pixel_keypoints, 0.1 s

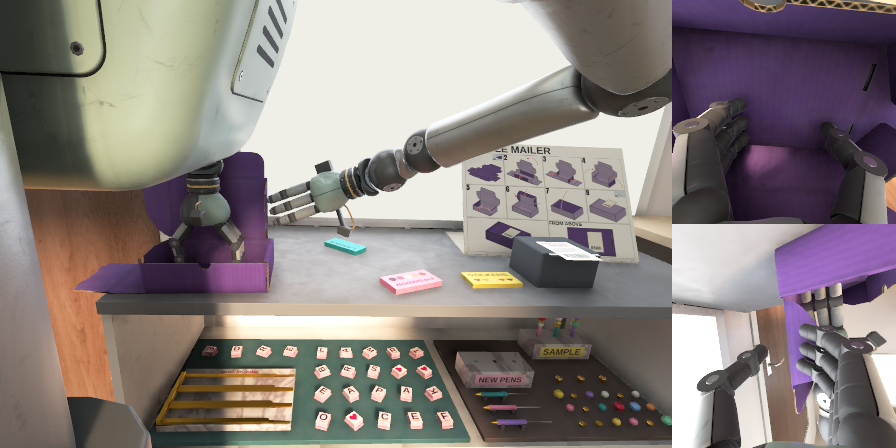R -110 -34 746, -89 28 37, -32 21 -93, 36, tips 0 -28 144, 23 26 146, 0 26 146, -23 21 145. L -257 80 728, -2 97 25, -100 0 -10, 84, tips 0 52 145, 23 -51 147, 0 -50 147, -23 -50 146. Base. Camera 1029, 4 -96 -28

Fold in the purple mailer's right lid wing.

R485447524436471501427479490t500500500i500500500m500500500r500506501 L370477505345563499400563501t500499500i500500500m500499500r500500501 B500500500
